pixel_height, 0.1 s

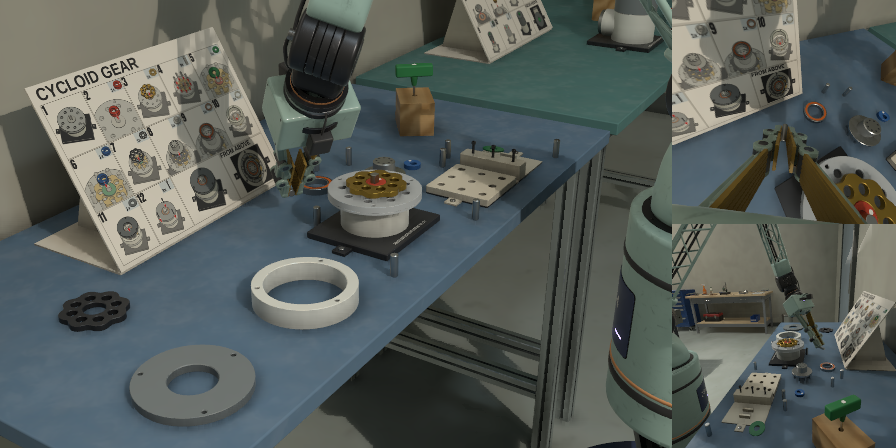R -83 585 1367, -20 81 56, 93 -3 37, 11. Base. Camera 653, -1 44 90, 100 2 0

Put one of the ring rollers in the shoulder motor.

R294172082489498490489 B500500500
